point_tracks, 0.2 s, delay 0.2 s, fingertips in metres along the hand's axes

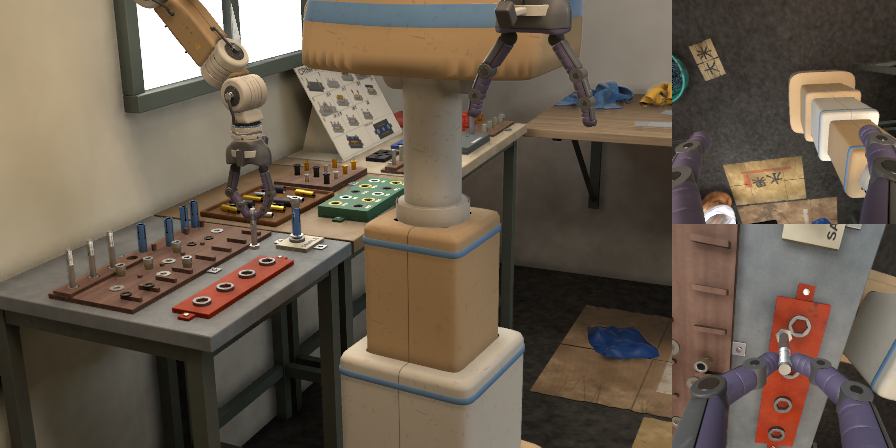R -165 -23 1855, 4 95 30, 94 7 -34, 6, tips 0 -11 146, 0 12 146. L 239 -139 1160, 3 95 30, -84 -14 53, 126, tips 0 75 146, 0 -74 147. Base. Camera 641, -3 -95 -30
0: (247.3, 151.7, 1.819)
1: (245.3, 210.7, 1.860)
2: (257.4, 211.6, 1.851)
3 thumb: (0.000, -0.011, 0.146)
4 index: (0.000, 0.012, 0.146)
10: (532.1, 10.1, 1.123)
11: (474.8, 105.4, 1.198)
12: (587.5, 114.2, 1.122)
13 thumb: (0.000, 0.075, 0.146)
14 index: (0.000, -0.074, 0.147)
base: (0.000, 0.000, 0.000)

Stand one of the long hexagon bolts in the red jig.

0: (260.1, 156.4, 1.819)
1: (259.2, 215.5, 1.859)
2: (268.6, 216.1, 1.852)
3 thumb: (0.000, -0.002, 0.142)
4 index: (0.000, -0.003, 0.139)
10: (532.3, 10.1, 1.123)
11: (474.9, 105.4, 1.198)
12: (587.6, 114.3, 1.121)
